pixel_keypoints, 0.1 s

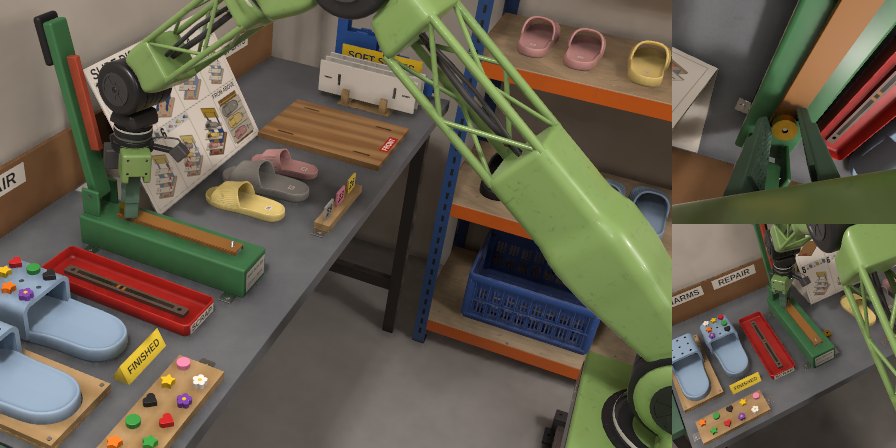R -365 -23 1380, -18 84 51, 34 54 -77, 31. Camera 834, 10 -84 -54

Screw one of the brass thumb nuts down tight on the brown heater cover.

R297389501293475492295484510
